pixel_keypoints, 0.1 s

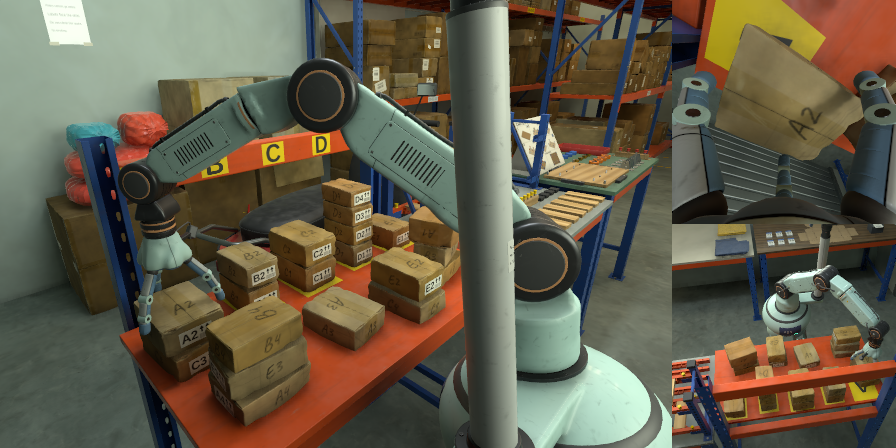R -320 155 786, 3 93 37, 70 24 -67, 142, tips 0 -86 145, 75 43 144, -73 42 145. Base. Camera 545, -2 -93 -37

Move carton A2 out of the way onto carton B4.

R328540505323600505359647505t500503502i497498502m504498502 B500500500
